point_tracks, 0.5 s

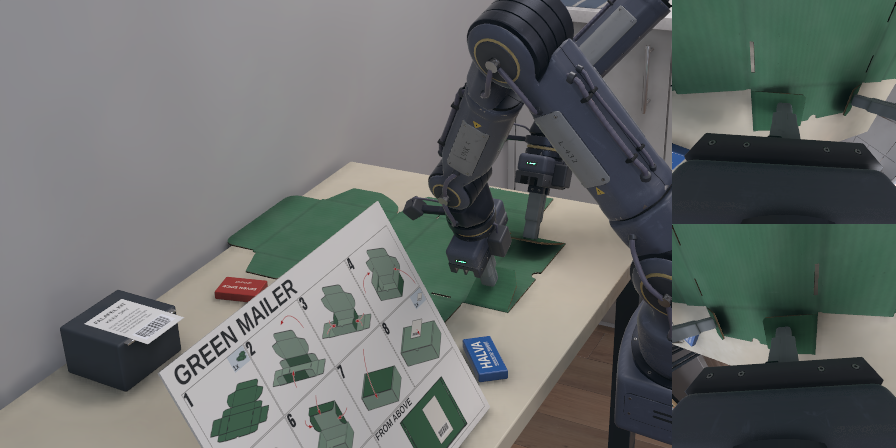R 314 12 1766, -16 98 7, 49 2 87, 0. L 228 78 1640, 27 64 72, 44 -75 50, 0. Base. Camera 832, -6 -90 -44
0: (543.7, 156.5, 1.758)
1: (528.4, 230.1, 1.757)
2: (532.5, 230.3, 1.775)
10: (473.2, 224.2, 1.554)
11: (490.2, 270.3, 1.645)
12: (485.3, 280.6, 1.635)
base: (0.000, 0.000, 0.000)

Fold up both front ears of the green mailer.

0: (535.4, 125.6, 1.736)
1: (522.6, 200.7, 1.748)
2: (527.1, 199.7, 1.766)
10: (466.3, 186.9, 1.540)
11: (480.7, 242.2, 1.625)
12: (475.5, 251.6, 1.614)
